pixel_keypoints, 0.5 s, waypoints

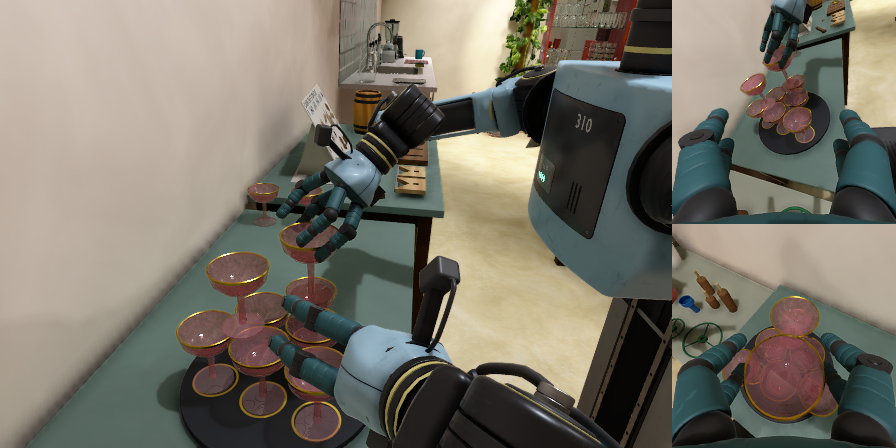R -47 9 627, -69 72 2, -38 -39 84, 76, tips 19 -47 131, 19 46 131, -19 48 131, -19 -47 131. L 17 109 406, -27 -1 96, 91 31 26, 112, tips 19 66 131, 19 -66 131, -19 -66 131, -19 66 131. Base. Camera 544, 2 -91 -42

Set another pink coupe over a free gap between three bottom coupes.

R517466435470594420442541433t500500500i500500501m500484499r500513500 L574753498 B500500500
